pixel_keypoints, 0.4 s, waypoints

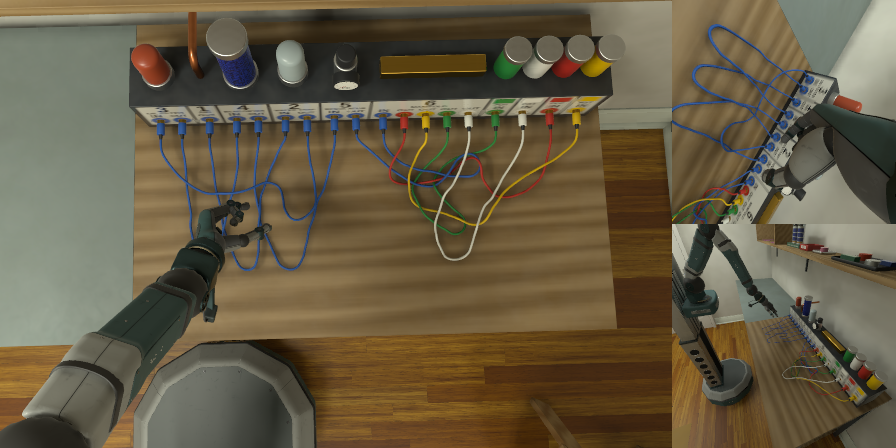R -146 -11 1084, 74 -28 61, -64 -58 51, 31, tips 15 15 124, 15 79 125, 6 43 74. Base. Camera 1276, 1 -13 -99

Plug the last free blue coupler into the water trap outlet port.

R378486566437447554427441549t500513500i500487500m500500500 B500500500
